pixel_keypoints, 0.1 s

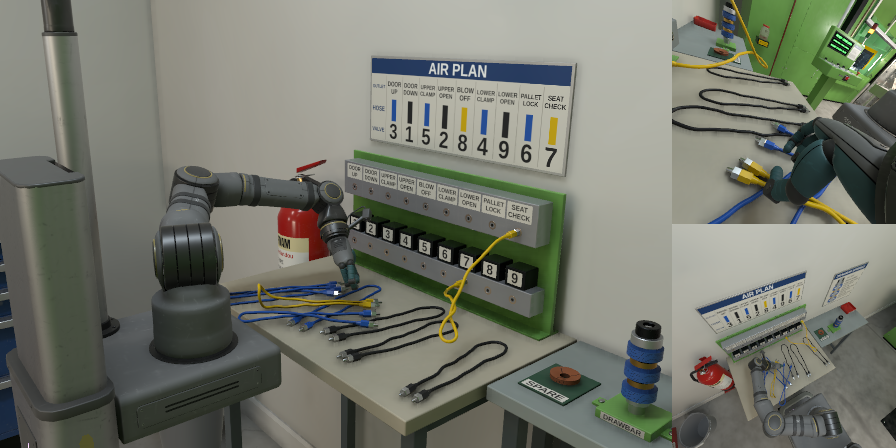R 46 138 1413, 34 91 23, -8 28 -96, 13, tips 15 21 90, 14 57 91, 5 36 63. Base. Camera 1426, 0 -96 -28

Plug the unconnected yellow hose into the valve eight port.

R503525497522595499521602503t499500500i500499500m500501500 B500500500
